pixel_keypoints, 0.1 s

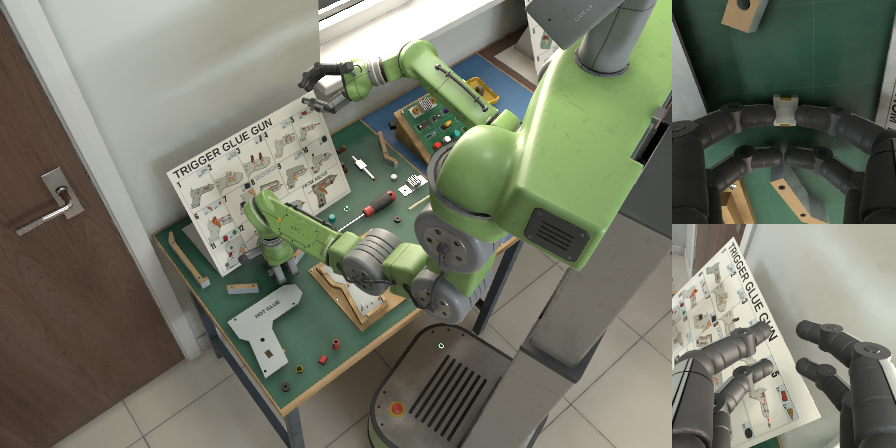R -61 -295 1340, -92 21 34, -19 -98 9, 20, tips 18 -18 147, 18 18 146, -18 18 146, -18 -18 146. L -139 114 1480, 5 56 83, -52 -69 50, 13, tips 18 15 130, 18 -14 130, -18 -8 128, -18 8 128. Base. Camera 2009, 0 -58 -81

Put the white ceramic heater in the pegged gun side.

R521281500474317500471292500t500500500i500500501m500500500r500500500 L436523493442558491445566496t500497498i500505497m500500500r500500500 B500500500
